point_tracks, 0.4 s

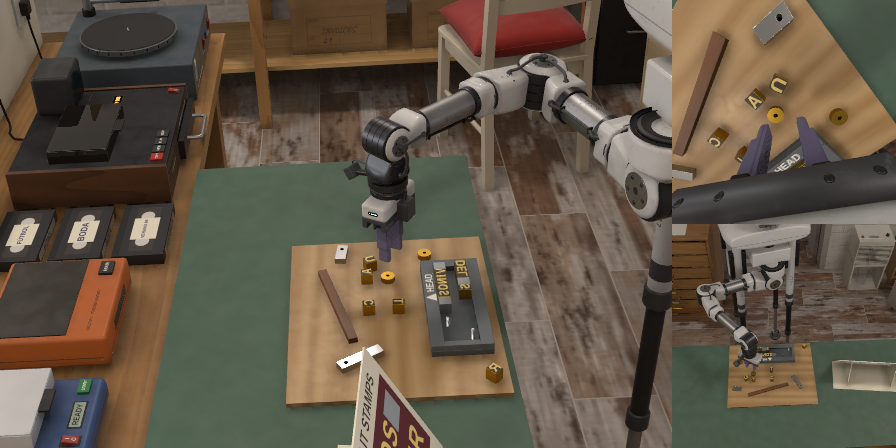R 98 44 1892, 6 83 55, 51 -50 70, 32. Base. Camera 1150, -5 -83 -55
0: (387.3, 190.8, 1.826)
1: (382.7, 255.2, 1.874)
2: (396.5, 240.2, 1.910)
base: (0.000, 0.000, 0.000)

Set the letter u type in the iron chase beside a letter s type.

0: (365.7, 188.4, 1.854)
1: (355.7, 248.2, 1.912)
2: (381.8, 240.4, 1.928)
